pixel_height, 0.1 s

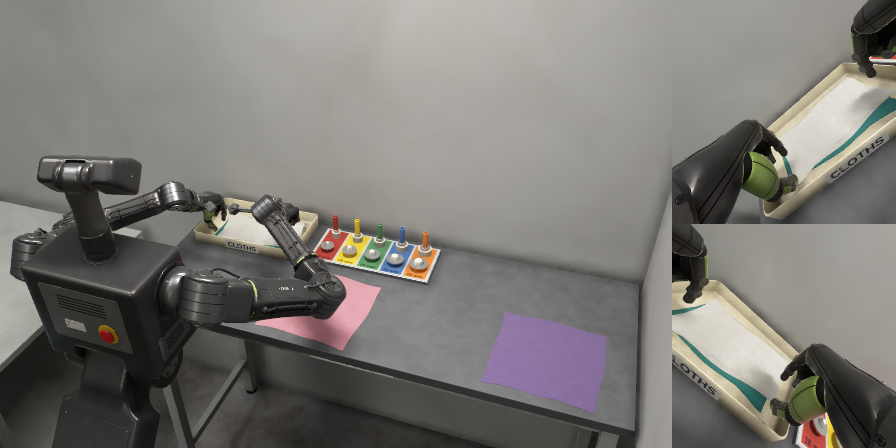R -207 1104 1553, 4 98 19, 21 -19 96, 17, tips 15 25 124, 15 69 125, 7 44 74, -10 40 66, -21 40 59. L -401 1104 1617, 9 98 17, -46 20 -87, 17, tips 15 -25 124, 15 -69 125, 7 -44 74, -10 -40 66, -22 -40 59. Base. Camera 1172, -3 57 82, 100 5 0

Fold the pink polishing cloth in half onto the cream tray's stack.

R277233077489500502500t500499500i500500500m500500501r500500500l500500500 L214222077491501505499t500501499i500500500m500500500r500500500l501500500
